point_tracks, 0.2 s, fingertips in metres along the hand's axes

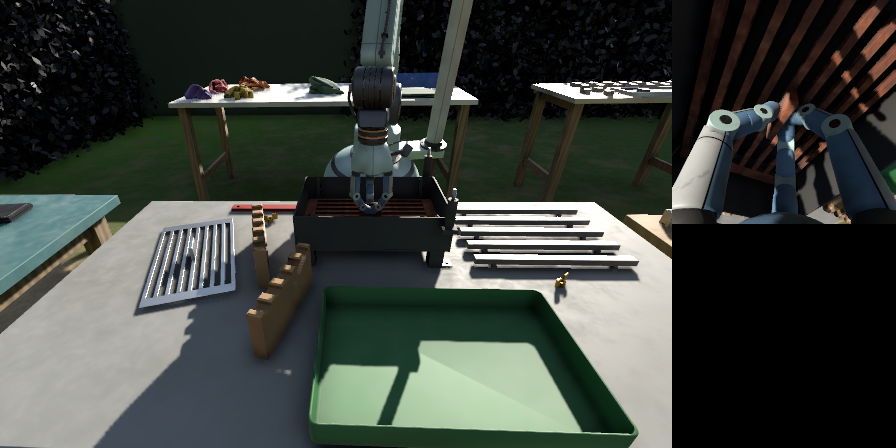R 77 -39 771, 2 86 50, -4 50 -86, 2, tips 0 -12 147, 5 6 146, -6 6 145. Base. Camera 451, -2 -87 -50
0: (371.1, 154.1, 0.710)
1: (369.2, 203.4, 0.781)
2: (369.6, 208.0, 0.761)
3 thumb: (0.000, -0.012, 0.147)
4 index: (0.005, 0.006, 0.146)
5 middle: (-0.006, 0.006, 0.145)
base: (0.000, 0.000, 0.000)

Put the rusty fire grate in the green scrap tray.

0: (371.2, 151.9, 0.707)
1: (369.1, 198.9, 0.789)
2: (370.1, 209.2, 0.746)
3 thumb: (0.000, 0.017, 0.128)
4 index: (-0.023, -0.014, 0.118)
5 middle: (0.022, -0.013, 0.120)
